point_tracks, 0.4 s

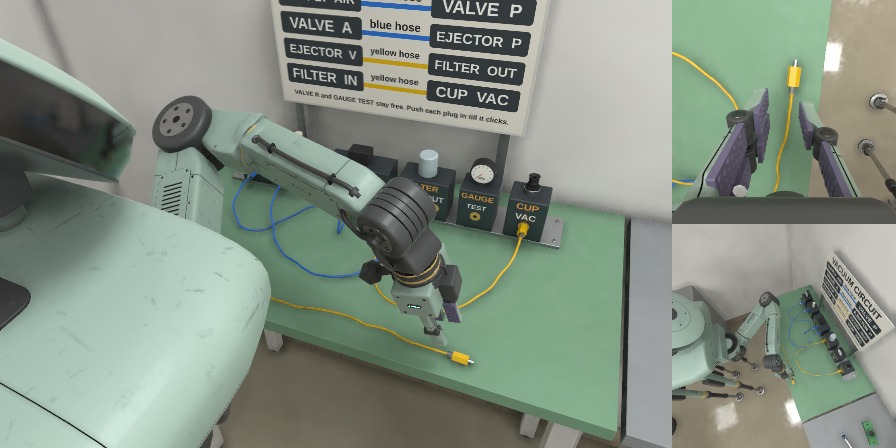R 154 147 769, 35 63 70, -32 78 -54, 29. Base. Camera 699, -6 -76 -65
0: (421.1, 277.7, 0.685)
1: (443.9, 309.0, 0.782)
2: (436.8, 338.2, 0.756)
base: (0.000, 0.000, 0.000)

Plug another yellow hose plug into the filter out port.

0: (423.1, 284.0, 0.682)
1: (446.9, 315.5, 0.777)
2: (437.6, 344.6, 0.752)
